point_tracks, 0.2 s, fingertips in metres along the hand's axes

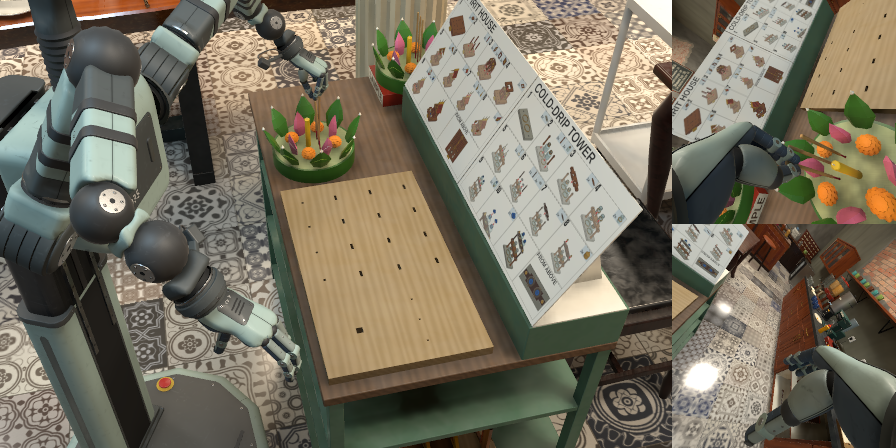R -101 165 962, 2 73 68, 97 15 -18, 81, tips 13 -10 103, 18 89 104, 3 90 105, -11 90 102. L -52 -317 1860, 6 71 70, -97 -12 20, 0, tips 13 -32 105, 20 -41 105, 6 -40 105, -8 -34 54. Base. Camera 1214, -2 -73 -68
0: (246.2, 290.0, 0.880)
1: (218.0, 346.2, 0.971)
2: (293.6, 360.6, 0.953)
3 thumb: (0.013, -0.010, 0.103)
4 index: (0.018, 0.089, 0.104)
5 middle: (0.003, 0.090, 0.105)
6 ring: (-0.011, 0.090, 0.102)
10: (310.1, 50.8, 1.776)
11: (310.0, 93.2, 1.862)
12: (317.8, 93.9, 1.858)
13 thumb: (0.013, -0.032, 0.105)
14 index: (0.020, -0.041, 0.105)
15 middle: (0.006, -0.040, 0.105)
16 ring: (-0.008, -0.034, 0.054)
base: (0.000, 0.000, 0.000)

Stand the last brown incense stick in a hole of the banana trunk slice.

0: (246.2, 290.0, 0.880)
1: (218.0, 346.3, 0.971)
2: (293.5, 360.6, 0.953)
10: (310.1, 51.8, 1.777)
11: (310.0, 94.1, 1.863)
12: (317.9, 94.8, 1.858)
13 thumb: (0.013, -0.033, 0.104)
14 index: (0.020, -0.040, 0.105)
15 middle: (0.006, -0.041, 0.105)
